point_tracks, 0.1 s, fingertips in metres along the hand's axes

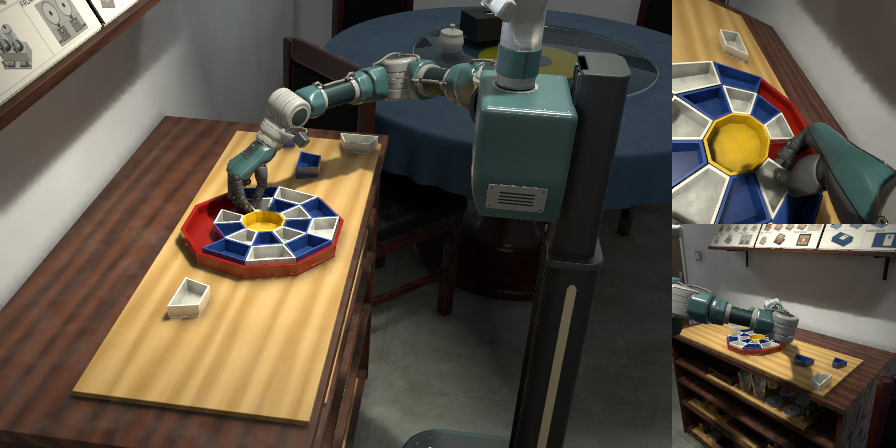R -184 -40 1863, 0 87 49, -89 23 -40, 0, tips 15 39 124, 23 53 125, 7 53 125, -10 43 56, -22 42 51. Base. Camera 944, 3 -87 -49
0: (245.9, 153.3, 1.804)
1: (253.1, 203.3, 1.867)
2: (244.5, 205.4, 1.859)
3 thumb: (0.015, 0.039, 0.124)
4 index: (0.023, 0.053, 0.125)
5 middle: (0.007, 0.053, 0.125)
6 ring: (-0.010, 0.043, 0.056)
7 little: (-0.022, 0.042, 0.051)
base: (0.000, 0.000, 0.000)

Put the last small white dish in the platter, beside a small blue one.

0: (245.9, 153.3, 1.803)
1: (253.2, 203.3, 1.867)
2: (244.6, 205.4, 1.859)
3 thumb: (0.016, 0.049, 0.120)
4 index: (0.022, 0.048, 0.123)
5 middle: (0.006, 0.049, 0.123)
6 ring: (-0.011, 0.043, 0.056)
7 little: (-0.021, 0.041, 0.051)
